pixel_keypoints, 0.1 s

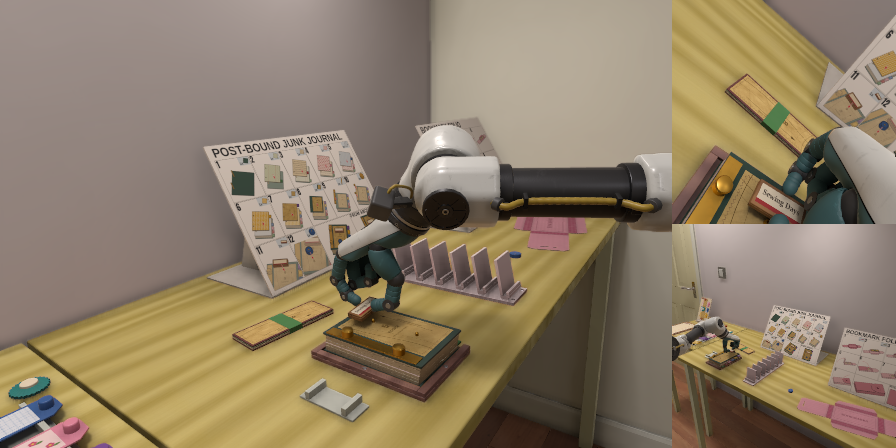R 41 114 612, 5 97 25, -77 -12 62, 9, tips 18 29 107, 18 62 108, 7 46 63, -10 43 56, -22 42 51. Base. Camera 1092, -5 -97 -25

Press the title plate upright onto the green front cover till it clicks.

R526496500536628505524623495t500508496i502490495m500499501r500500500l501500500 B500500500
